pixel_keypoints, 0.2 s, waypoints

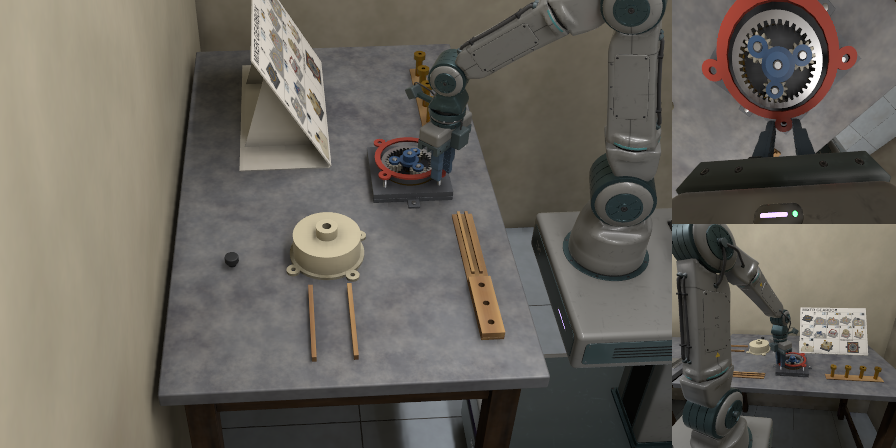R 210 -107 1800, 0 76 66, 66 -49 57, 24. Base. Camera 1161, 0 -75 -66

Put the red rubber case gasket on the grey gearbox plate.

R610348502600425505606418498 B500500500
